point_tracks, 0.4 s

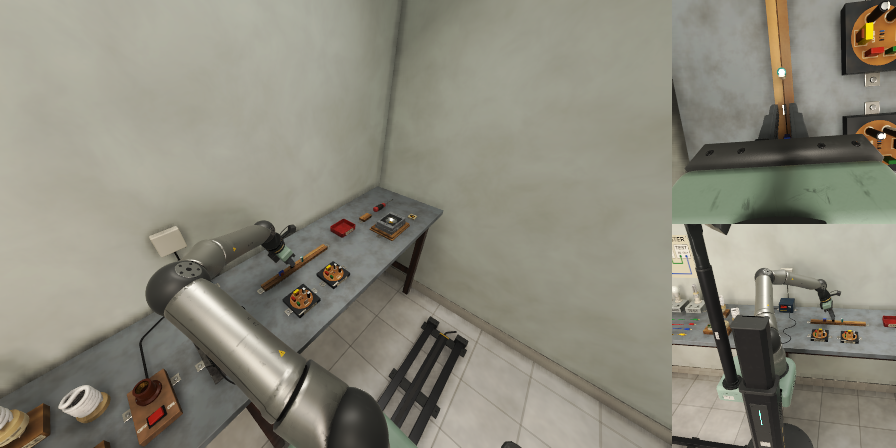R -190 158 932, 26 59 76, 73 40 -56, 15. Base. Camera 1523, 0 -81 -58
0: (276.3, 246.2, 0.841)
1: (286.9, 259.0, 0.942)
2: (292.0, 263.2, 0.923)
base: (0.000, 0.000, 0.000)

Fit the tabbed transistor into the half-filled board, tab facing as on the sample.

0: (276.9, 249.0, 0.849)
1: (287.3, 261.3, 0.950)
2: (292.4, 265.5, 0.930)
